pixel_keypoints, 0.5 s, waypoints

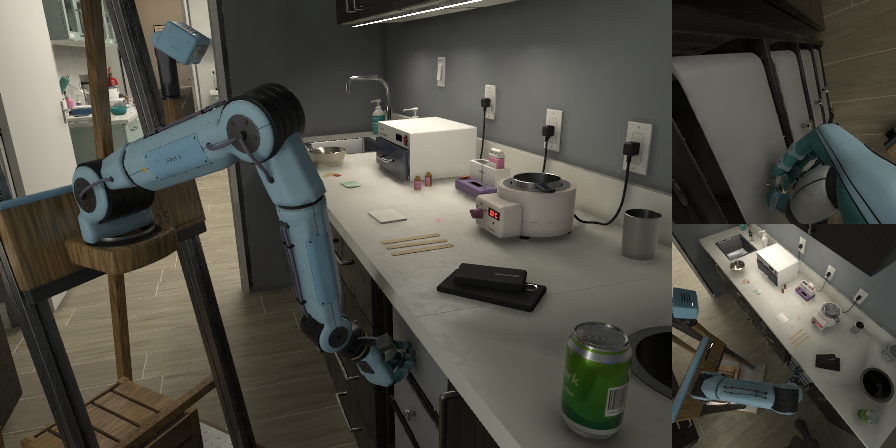R 148 271 1077, 69 -12 72, 11 99 7, 13, tips 15 30 124, 21 57 126, 4 59 125, -12 52 122, -28 54 110. Camera 1306, -5 -95 -32

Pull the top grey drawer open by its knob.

R516727493554691494554705493t502524491i499487494m501493497r500501500l500501500
